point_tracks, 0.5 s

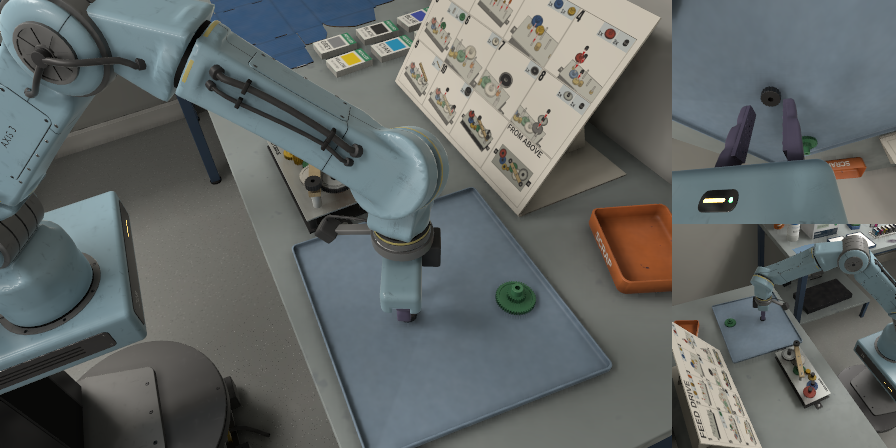R 87 78 655, 13 67 73, 12 -74 66, 34. Base. Camera 589, -12 -67 -73
0: (400.3, 220.4, 0.568)
1: (403.1, 302.8, 0.638)
2: (404.4, 268.1, 0.673)
base: (0.000, 0.000, 0.000)

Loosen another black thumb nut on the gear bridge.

0: (374.5, 157.7, 0.541)
1: (364.8, 245.5, 0.619)
2: (398.0, 222.1, 0.638)
